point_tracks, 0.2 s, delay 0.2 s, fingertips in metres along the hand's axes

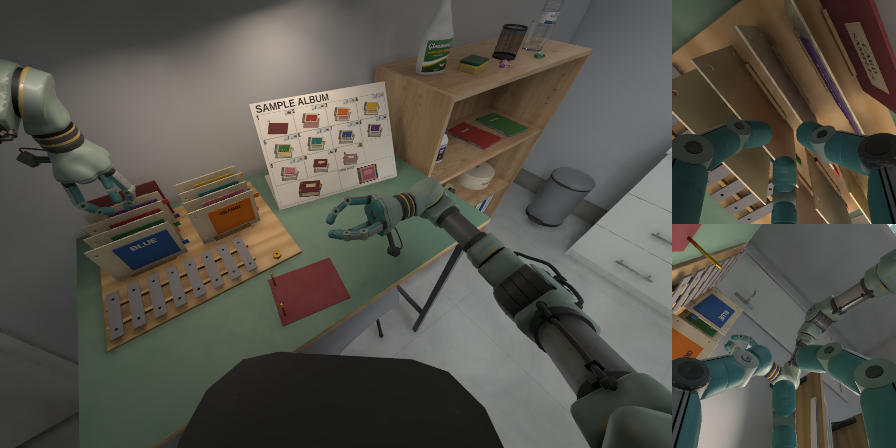R -1 10 551, -91 30 -29, 11 -49 -86, 22, tips 0 -19 147, 16 9 147, -16 9 147. L -481 -45 579, -4 64 77, -52 -67 53, 22, tips 0 19 146, 17 -9 147, -17 -9 147. Base. Camera 560, 0 -69 -73
0: (384.0, 211.5, 0.585)
1: (333.6, 232.5, 0.569)
2: (335.8, 223.0, 0.533)
3 thumb: (0.000, -0.019, 0.147)
4 index: (0.016, 0.009, 0.147)
5 middle: (-0.016, 0.009, 0.147)
10: (76.5, 156.8, 0.487)
11: (114.7, 196.5, 0.590)
12: (116.2, 208.5, 0.568)
13 thumb: (0.000, 0.019, 0.146)
14 index: (0.017, -0.009, 0.147)
15 middle: (-0.017, -0.009, 0.147)
base: (0.000, 0.000, 0.000)

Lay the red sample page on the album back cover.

0: (384.2, 211.5, 0.585)
1: (333.9, 232.5, 0.569)
2: (336.0, 223.0, 0.533)
10: (74.5, 157.3, 0.491)
11: (111.9, 196.6, 0.594)
12: (114.5, 208.3, 0.573)
14 index: (0.016, -0.009, 0.146)
15 middle: (-0.016, -0.009, 0.146)
